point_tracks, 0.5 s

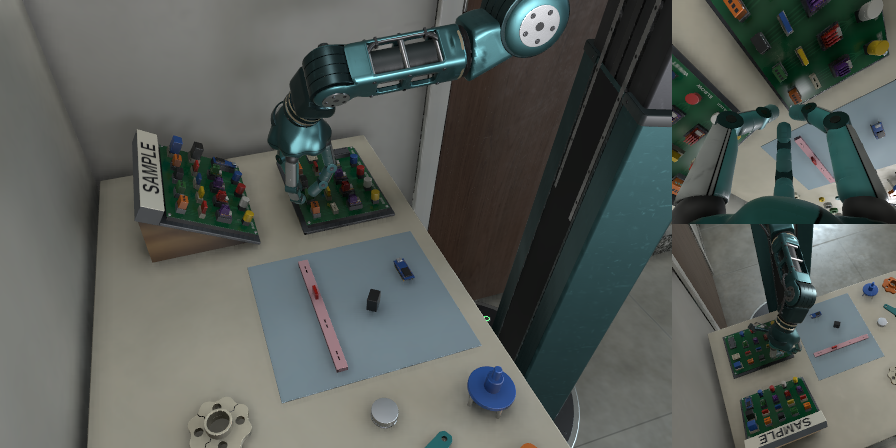R -56 -58 861, 0 74 68, 69 49 -53, 15, tips 0 -16 153, 14 8 152, -14 8 153. Base. Camera 1370, 0 -74 -67
0: (298.5, 127.6, 0.779)
1: (295.5, 184.1, 0.870)
2: (309.1, 193.4, 0.851)
3: (0.000, -0.016, 0.153)
4: (0.014, 0.008, 0.152)
5: (-0.014, 0.008, 0.153)
base: (0.000, 0.000, 0.000)

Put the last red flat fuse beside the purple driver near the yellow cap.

0: (310.2, 175.5, 0.689)
1: (302.4, 236.2, 0.774)
2: (323.8, 242.1, 0.765)
4: (0.014, 0.008, 0.153)
